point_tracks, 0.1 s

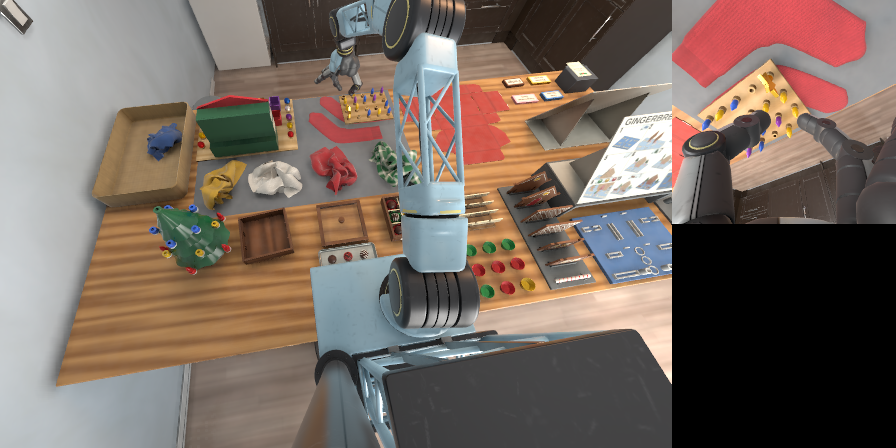R 41 -591 1065, 4 24 97, -88 -45 15, 32, tips 0 -28 176, 30 124 157, 0 26 178, -30 122 159. Base. Camera 1655, 0 -43 -90
0: (344.1, 63.5, 0.949)
1: (349.6, 89.7, 1.061)
2: (339.1, 85.4, 1.069)
3: (0.000, -0.028, 0.176)
4: (0.030, 0.124, 0.157)
5: (0.000, 0.026, 0.178)
6: (-0.030, 0.122, 0.159)
base: (0.000, 0.000, 0.000)

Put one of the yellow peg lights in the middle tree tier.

0: (352.6, 70.0, 1.001)
1: (356.9, 94.1, 1.114)
2: (346.9, 89.9, 1.121)
4: (0.030, 0.124, 0.158)
5: (0.000, 0.027, 0.178)
6: (-0.030, 0.125, 0.156)
